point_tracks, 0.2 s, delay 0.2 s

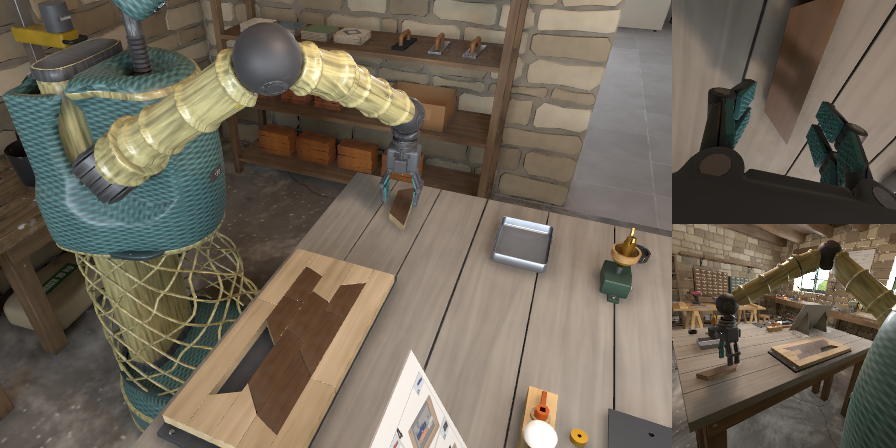R 174 -77 1364, 0 81 58, 95 17 -24, 71. Camera 800, -1 -81 -58
0: (402.9, 154.7, 1.294)
1: (383.2, 191.7, 1.375)
2: (416.3, 196.9, 1.353)

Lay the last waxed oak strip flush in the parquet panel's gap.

0: (403.1, 157.0, 1.297)
1: (383.8, 193.8, 1.379)
2: (416.9, 198.8, 1.356)
